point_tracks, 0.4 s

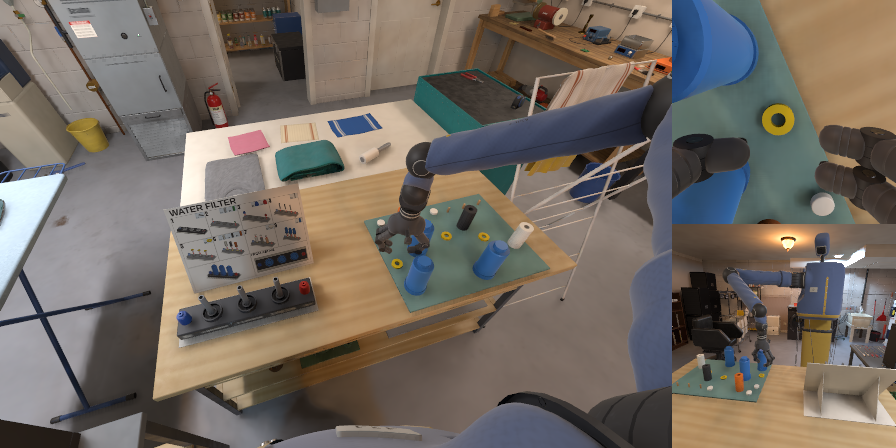R 215 88 963, 0 67 75, -98 -14 12, 48, tips 0 -36 159, 15 34 160, -15 35 160. Head -9 48. Camera 879, 0 -67 -74
0: (404.7, 225.7, 0.873)
1: (408.5, 250.4, 0.959)
2: (388.1, 247.4, 0.967)
3: (0.000, -0.036, 0.159)
4: (0.015, 0.034, 0.160)
5: (-0.015, 0.035, 0.160)
head: (-0.161, 0.835)

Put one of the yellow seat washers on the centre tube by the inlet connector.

0: (405.5, 231.7, 0.897)
1: (409.0, 255.1, 0.983)
2: (389.3, 252.1, 0.992)
3: (0.000, -0.036, 0.158)
4: (0.015, 0.035, 0.161)
5: (-0.015, 0.035, 0.161)
head: (-0.160, 0.833)
